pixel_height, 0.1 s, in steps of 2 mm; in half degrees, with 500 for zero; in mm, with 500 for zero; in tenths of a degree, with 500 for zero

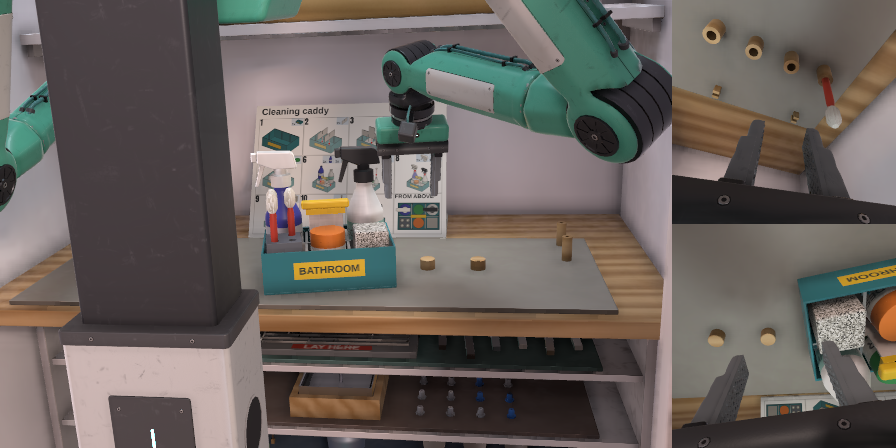R 109 305 1255, -1 96 26, -100 0 -2, 64. L -429 283 1455, -6 93 35, -100 -3 -7, 34. Base. Camera 1287, -1 28 96, 100 5 0

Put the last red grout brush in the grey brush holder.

R410187491 L098184484506483499500 B500500500
